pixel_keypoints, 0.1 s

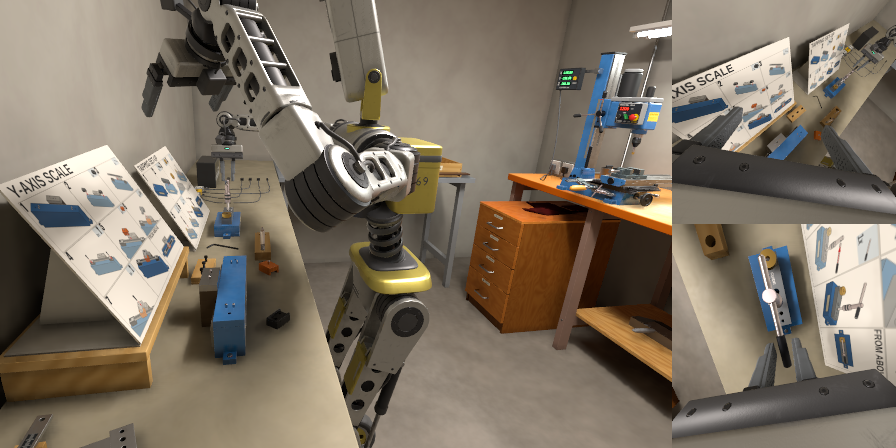R -403 -172 1440, -1 99 12, -98 1 -21, 23. L -259 -202 656, -55 44 71, 66 -28 70, 110. Base. Camera 480, 5 -95 -32

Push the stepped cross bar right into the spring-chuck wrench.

R391381500395430498389430502 L370242500 B500500500
